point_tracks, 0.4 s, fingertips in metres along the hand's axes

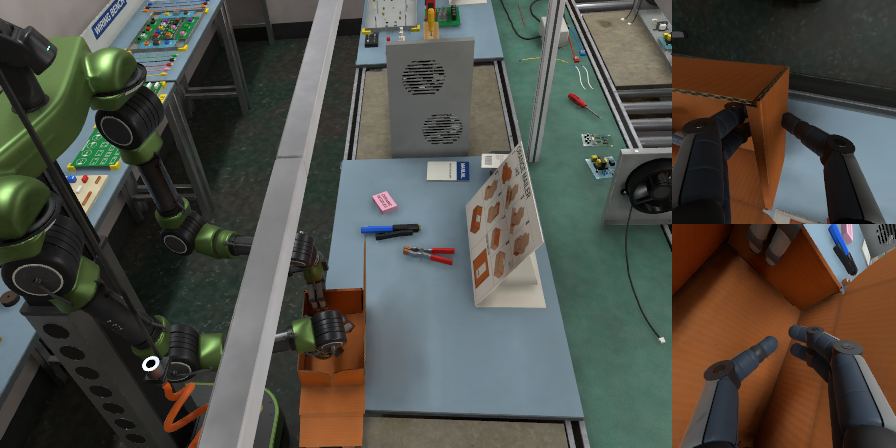R 16 286 1552, 33 -5 94, 58 -78 -24, 12, tips 0 -15 145, 12 14 146, -12 14 147. L -37 215 1675, 23 84 50, 12 -53 84, 17, tips 0 4 142, 12 -31 146, -12 -29 146. Base. Camera 1342, -11 -72 -69
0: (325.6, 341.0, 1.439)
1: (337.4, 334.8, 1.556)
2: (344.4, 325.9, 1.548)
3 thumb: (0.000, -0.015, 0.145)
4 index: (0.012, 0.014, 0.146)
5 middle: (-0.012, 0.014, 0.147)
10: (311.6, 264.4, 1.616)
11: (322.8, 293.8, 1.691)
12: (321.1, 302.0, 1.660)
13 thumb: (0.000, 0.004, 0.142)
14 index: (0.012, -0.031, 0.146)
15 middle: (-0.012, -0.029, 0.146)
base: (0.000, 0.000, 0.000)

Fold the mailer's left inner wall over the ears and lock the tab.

0: (331.7, 320.6, 1.478)
1: (340.5, 329.7, 1.588)
2: (342.9, 318.1, 1.594)
5 middle: (-0.012, 0.015, 0.146)
10: (311.6, 264.3, 1.616)
11: (322.5, 295.2, 1.685)
12: (321.4, 300.2, 1.666)
13 thumb: (0.000, -0.015, 0.131)
14 index: (0.012, -0.012, 0.141)
15 middle: (-0.012, -0.009, 0.140)
